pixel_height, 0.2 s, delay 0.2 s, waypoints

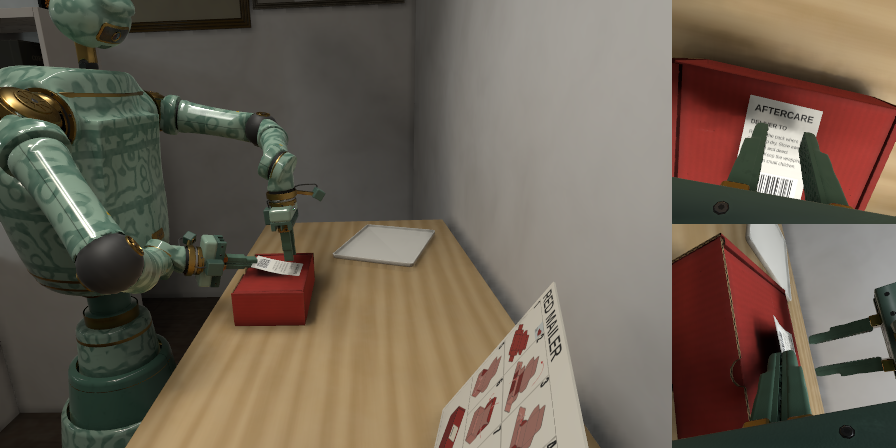R -214 385 1000, 86 23 46, 27 -96 -1, 0. L -122 366 1003, 7 100 1, -5 1 -100, 30. Base. Camera 490, -1 29 96, 100 3 0

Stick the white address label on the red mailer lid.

R250263099500500497499 L291266090499501498500 B500500500
